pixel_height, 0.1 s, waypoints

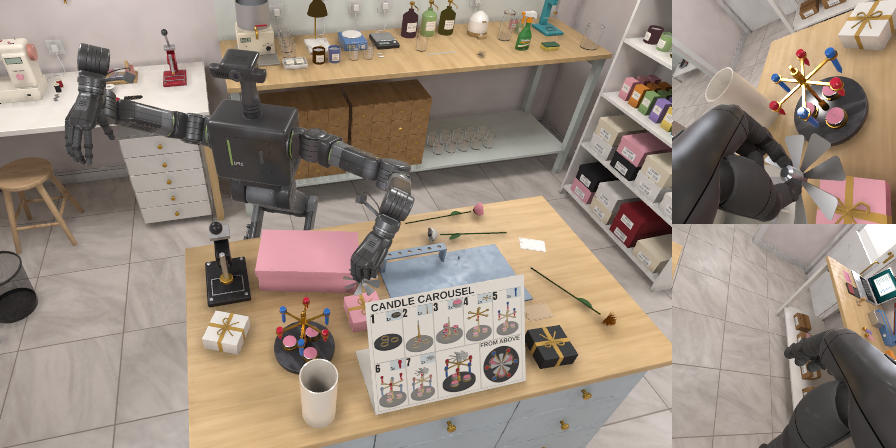R -609 732 1098, 0 100 0, -21 0 -98, 96, tips 15 -12 123, 21 106 124, 4 106 125, -13 107 122, -28 104 102. L 92 987 889, 0 100 0, 66 0 75, 2, tips 16 -36 124, 15 -61 125, 7 -45 63, -10 -42 57, -22 -41 52. Base. Camera 1186, 1 67 74, 100 -2 0

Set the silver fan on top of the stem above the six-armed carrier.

R098146454500500500500 L345280209500499500498t501485495i503515495m500500500r499499499l500500500 B500500500
